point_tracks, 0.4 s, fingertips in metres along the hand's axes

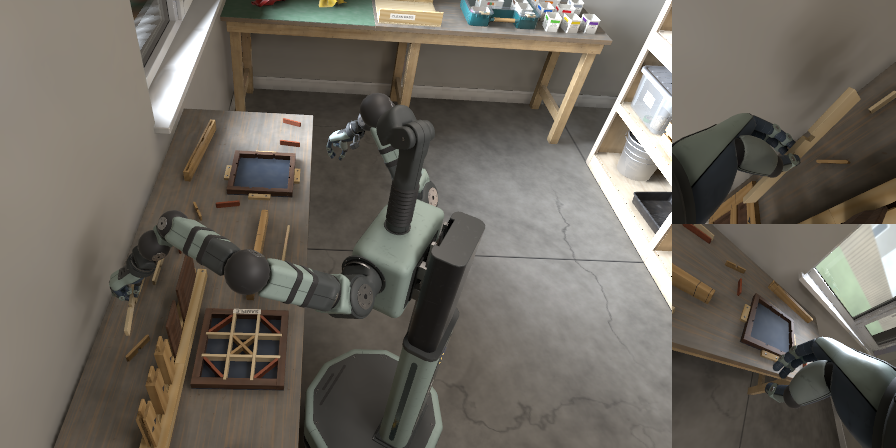R 3 -235 1787, -6 72 69, -87 -38 31, 16, tips 13 25 104, 20 53 105, 5 54 105, -8 34 55. L -508 174 1286, -1 70 71, 98 -12 13, 3, tips 12 -32 105, 21 -47 105, 5 -48 105, -9 -36 47. Base. Camera 1277, 7 -72 -69
0: (338.2, 125.5, 1.703)
1: (340.3, 156.8, 1.781)
2: (331.3, 153.3, 1.792)
3 thumb: (0.013, 0.025, 0.104)
4 index: (0.020, 0.053, 0.105)
5 middle: (0.005, 0.054, 0.105)
6 ring: (-0.008, 0.034, 0.055)
10: (116.6, 261.9, 1.200)
11: (135.7, 292.5, 1.287)
12: (125.9, 293.9, 1.284)
13 thumb: (0.012, -0.032, 0.105)
14 index: (0.021, -0.047, 0.105)
15 middle: (0.005, -0.048, 0.105)
16 ring: (-0.009, -0.036, 0.047)
base: (0.000, 0.000, 0.000)

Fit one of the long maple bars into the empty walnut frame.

0: (338.1, 125.6, 1.704)
1: (340.3, 156.9, 1.781)
2: (331.1, 153.3, 1.793)
5 middle: (0.005, 0.053, 0.105)
6 ring: (-0.009, 0.033, 0.055)
10: (144.3, 234.3, 1.271)
11: (159.7, 265.3, 1.357)
12: (151.8, 266.1, 1.355)
13 thumb: (0.014, -0.044, 0.100)
14 index: (0.019, -0.041, 0.104)
15 middle: (0.005, -0.043, 0.103)
